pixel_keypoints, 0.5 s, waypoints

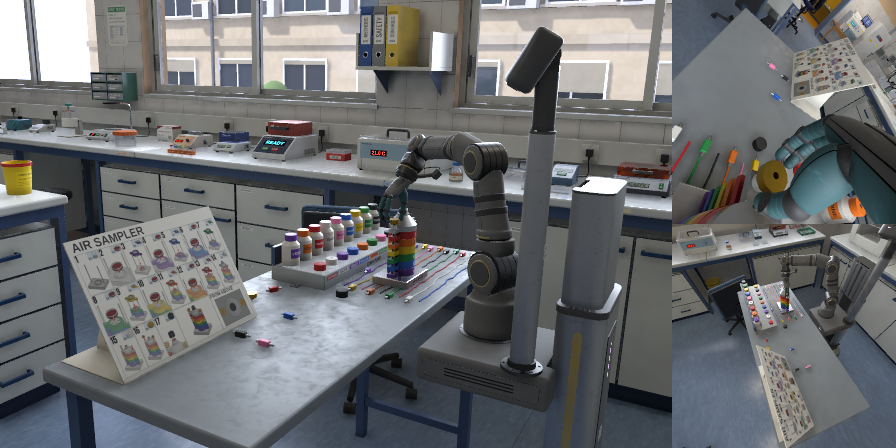R 163 -17 1790, -1 97 24, -80 14 -58, 38, tips 13 14 104, 17 65 105, 3 65 105. Base. Camera 606, 1 -97 -24

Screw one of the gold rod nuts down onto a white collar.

R558429501560489506553495496t500500500i500500500m500499500 B500500500
